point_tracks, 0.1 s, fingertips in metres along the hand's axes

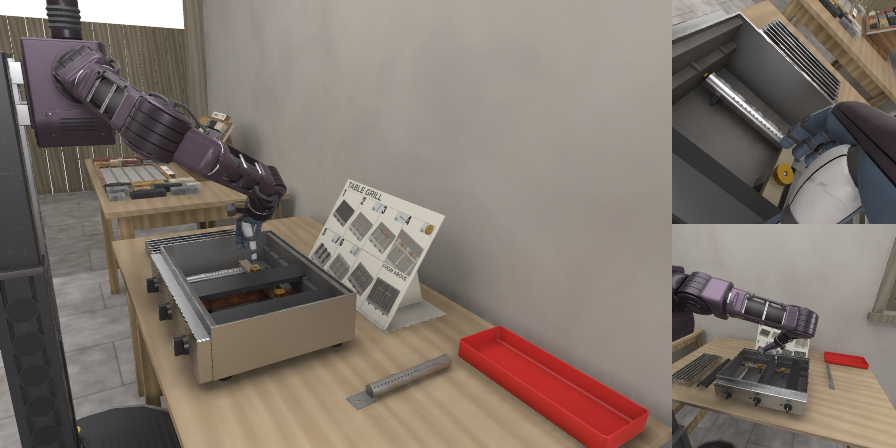R -205 61 1071, -4 95 31, -50 -29 82, 71, tips 13 -2 105, 18 81 105, 3 81 105, -10 81 102, -24 82 89. Base. Camera 537, 3 -95 -31
0: (245.2, 199.4, 1.033)
1: (253.4, 256.2, 1.034)
2: (239.9, 243.1, 1.108)
3 thumb: (0.013, -0.002, 0.105)
4 index: (0.018, 0.081, 0.105)
5 middle: (0.003, 0.081, 0.105)
6 ring: (-0.010, 0.081, 0.102)
7 little: (-0.024, 0.082, 0.089)
base: (0.000, 0.000, 0.000)

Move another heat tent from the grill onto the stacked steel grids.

0: (245.9, 199.9, 1.030)
1: (254.2, 256.9, 1.030)
2: (240.4, 243.8, 1.104)
3 thumb: (0.013, -0.003, 0.105)
5 middle: (0.003, 0.082, 0.105)
7 little: (-0.023, 0.081, 0.089)
